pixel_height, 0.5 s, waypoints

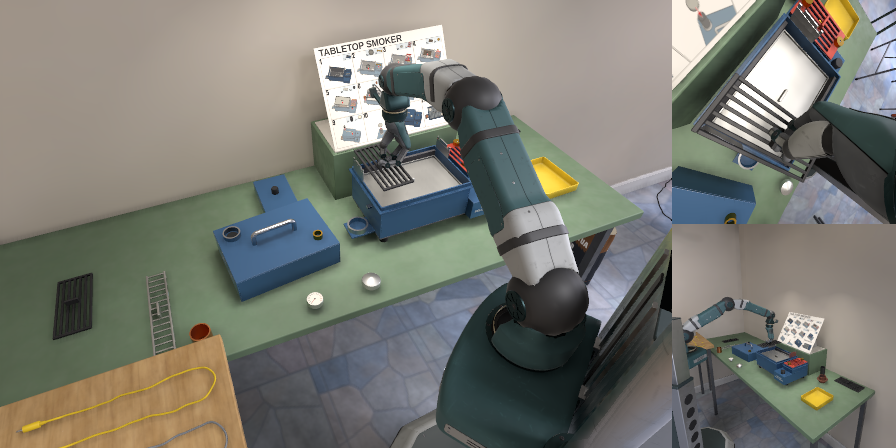R 101 732 1002, -55 80 -25, 80 59 10, 0, tips 39 61 114, 21 49 122, 5 41 112. Base. Camera 960, -2 69 72, 100 3 0

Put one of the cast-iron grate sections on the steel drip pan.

R381172192499503499501t478497504i500496498m500500500 B500500500
